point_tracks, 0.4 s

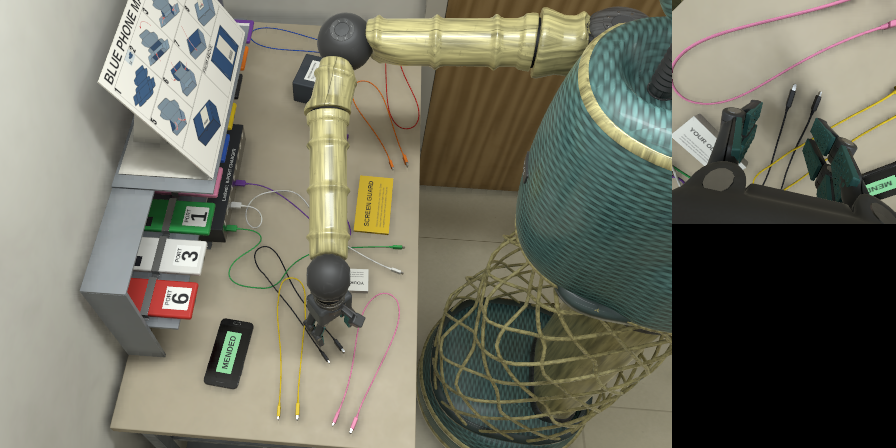R -13 222 1433, 1 53 85, -82 49 -30, 65. Base. Camera 1396, 0 -52 -85
0: (328.4, 300.6, 1.331)
1: (345.0, 313.6, 1.446)
2: (313.2, 334.5, 1.420)
base: (0.000, 0.000, 0.000)

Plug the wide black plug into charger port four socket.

0: (328.3, 301.5, 1.333)
1: (344.4, 314.6, 1.448)
2: (312.7, 335.4, 1.422)
base: (0.000, 0.000, 0.001)
